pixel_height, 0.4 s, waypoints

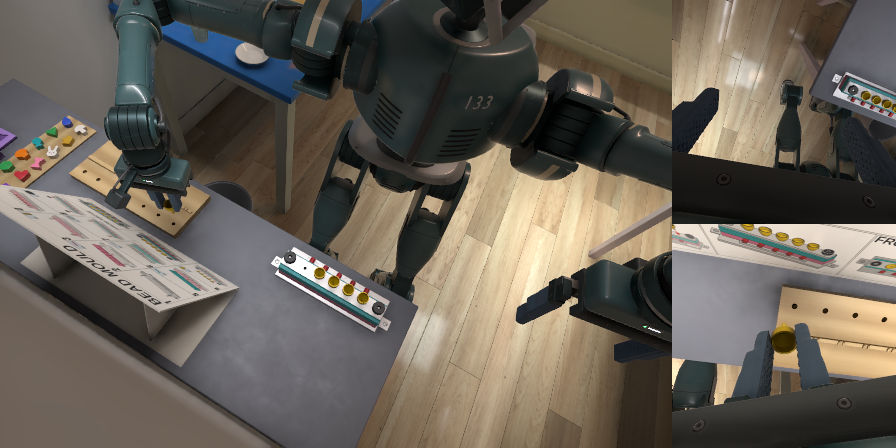R -241 664 398, -1 100 0, -99 -1 12, 21. L 337 414 109, 1 100 0, -94 1 35, 110. Base. Camera 773, 11 86 49, 99 -13 0

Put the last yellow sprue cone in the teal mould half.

R243229123501446500498 L574332359 B500500500
